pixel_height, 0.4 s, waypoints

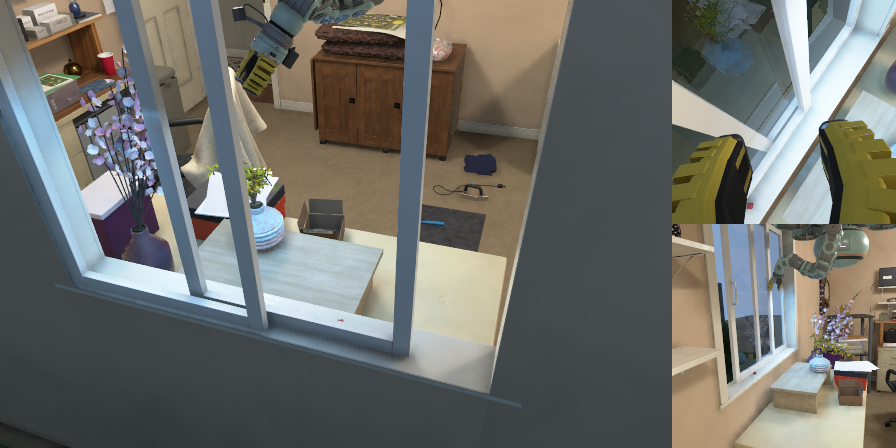R -193 412 1060, -59 75 -28, -38 4 92, 43. Camera 1216, -2 59 81, 100 3 0

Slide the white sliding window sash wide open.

R325105771494455506498
